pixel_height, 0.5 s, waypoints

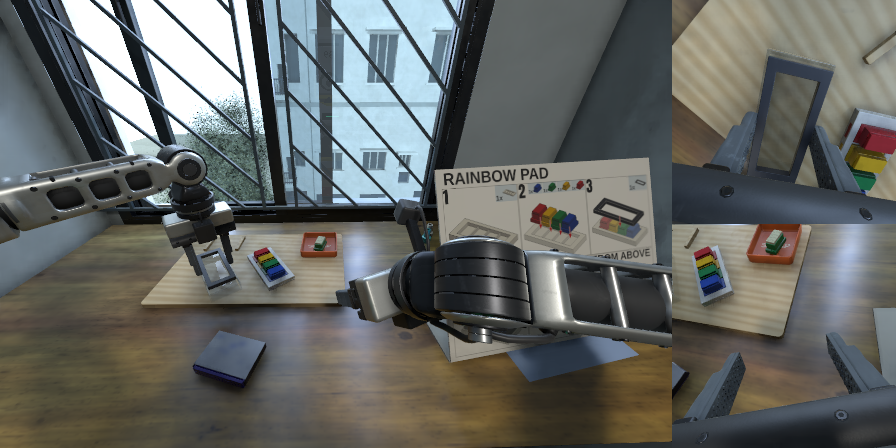R 51 279 279, -29 69 66, 91 0 40, 80. L -258 326 400, 0 100 0, 80 0 59, 51. Base. Camera 379, 0 50 87, 100 0 0

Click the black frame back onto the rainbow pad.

R367287100 L250250070500500500490 B500500500
